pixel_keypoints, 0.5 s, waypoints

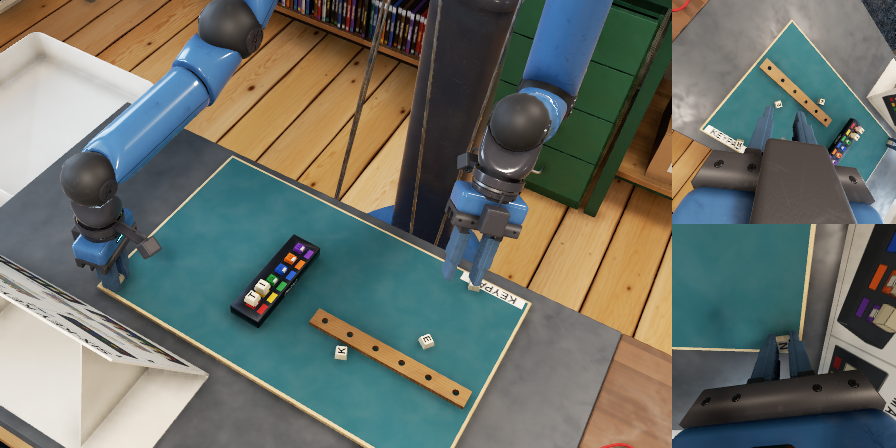R -349 83 1212, -6 65 76, -32 71 -63, 17. L 178 67 1071, -27 89 37, -96 -21 -19, 30. Base. Camera 1015, 6 -65 -76

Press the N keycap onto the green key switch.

R269478481282552475276565483 B500500500
